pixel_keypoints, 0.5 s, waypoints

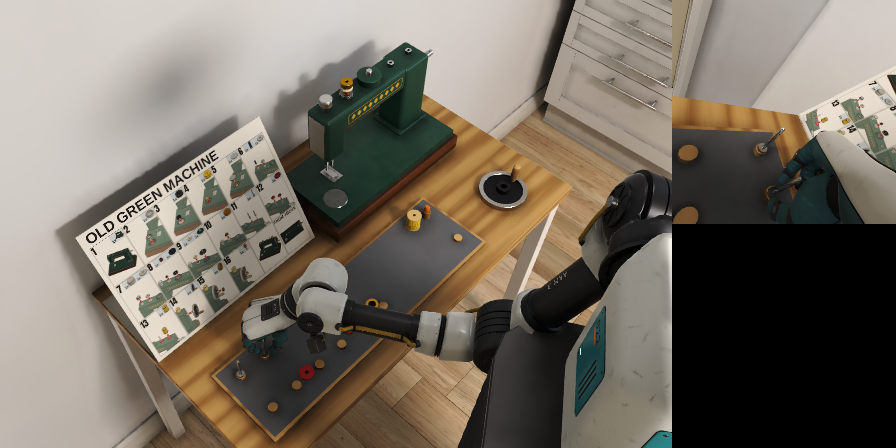R -136 236 1308, -7 61 79, -99 3 -11, 7, tips 15 31 124, 15 62 126, 6 44 75, -10 40 66, -22 39 60. Base. Camera 1222, 0 -61 -80

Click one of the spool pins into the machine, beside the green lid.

R427637500433685500423686500t500509500i501491500m500500499r500500500l500500500 B500500500
